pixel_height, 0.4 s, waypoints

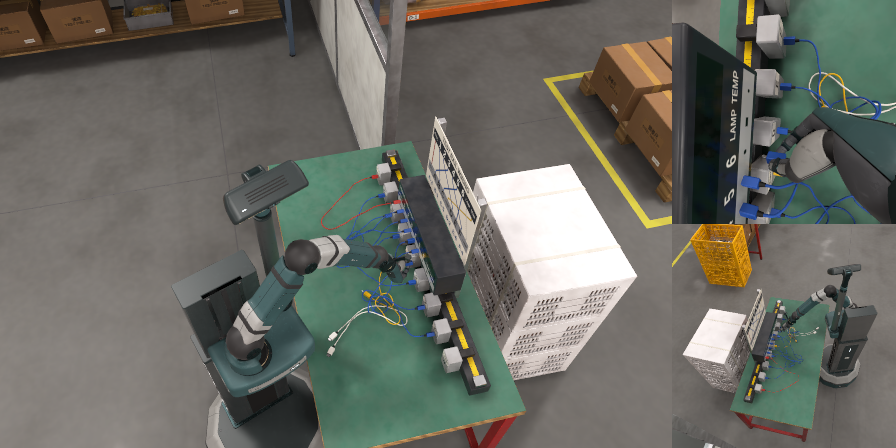R 224 1721 1117, 53 43 74, 0 87 -50, 1, tips 16 35 124, 16 58 125, 7 45 63. Base. Camera 1874, -2 80 60, 100 2 0

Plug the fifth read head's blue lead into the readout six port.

R409263152500500499499t501515495i503484494m500501499 B500500500
